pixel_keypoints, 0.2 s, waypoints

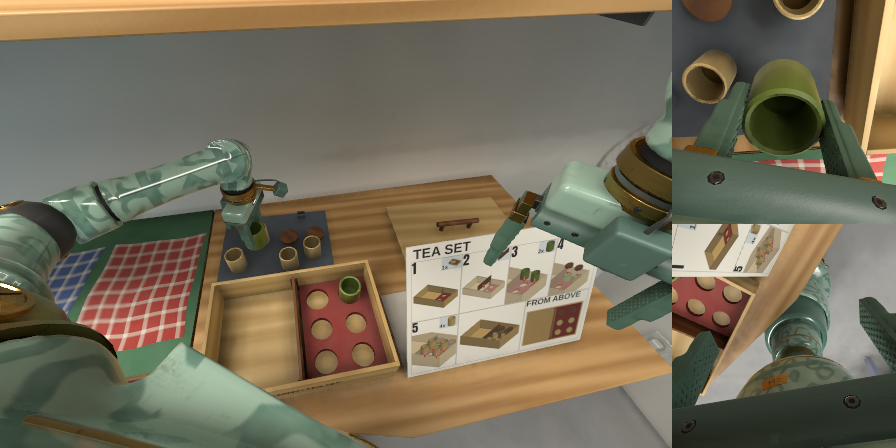R 231 62 283, -1 67 74, 80 46 -40, 110. L -201 21 650, -1 67 74, -13 73 -67, 52. Base. Head 25 48. Camera 641, 0 -67 -74

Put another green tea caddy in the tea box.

R815460496651541496789638498 L434482440438553449449520445 B500500499 E501499
